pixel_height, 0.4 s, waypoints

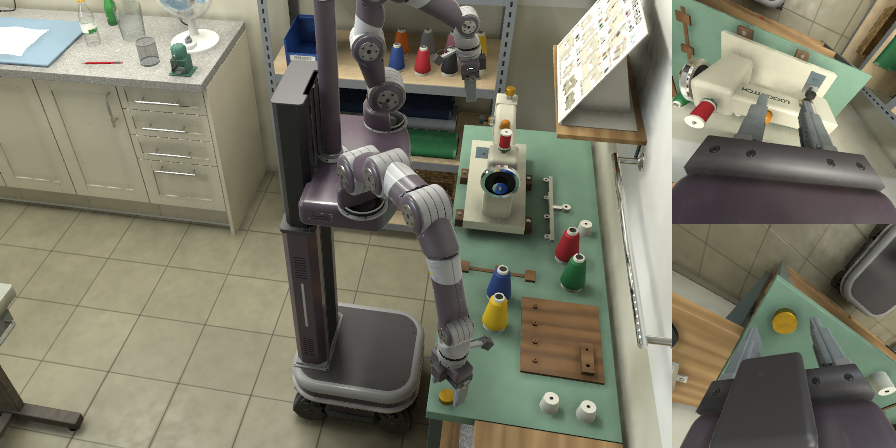R 209 1375 923, 0 100 0, -54 0 84, 69. L 346 1041 1698, 14 99 1, 5 -2 100, 43. Base. Camera 1418, -3 67 74, 100 4 0

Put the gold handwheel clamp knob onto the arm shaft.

R447389037500500500487 L470092377 B500500500
